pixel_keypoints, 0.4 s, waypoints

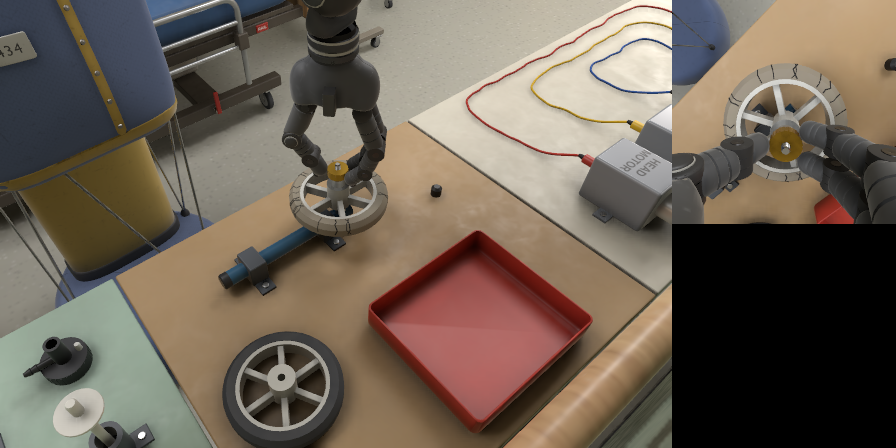R 1 -84 733, 2 66 75, 99 9 -11, 26, tips 0 -25 176, 15 23 178, -15 24 178. Camera 1384, -2 -66 -75

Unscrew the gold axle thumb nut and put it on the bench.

R498305500491410498508412501t500510497i500492498m500494498
